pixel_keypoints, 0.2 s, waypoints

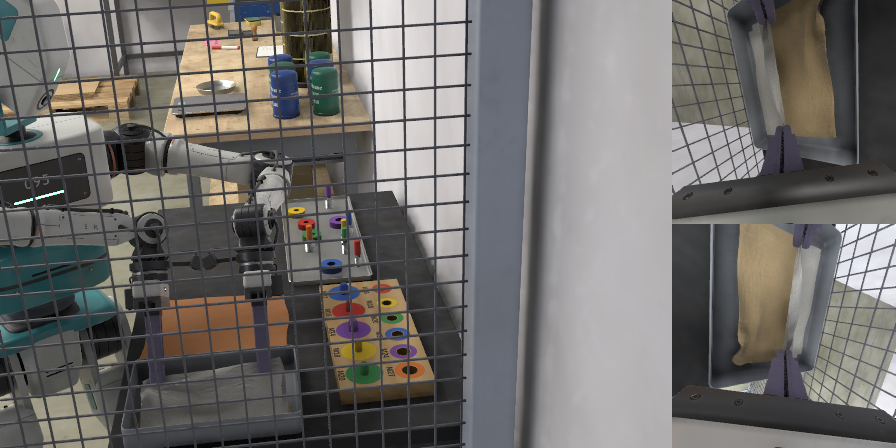R -311 267 1525, 9 99 -11, 7 -12 -99, 2. L -126 252 1540, 9 99 -11, -7 12 99, 2. Base. Camera 1756, -5 -92 -40

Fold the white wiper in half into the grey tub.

R318627509324728507322729511 L423613509428713508428713511 B500500500
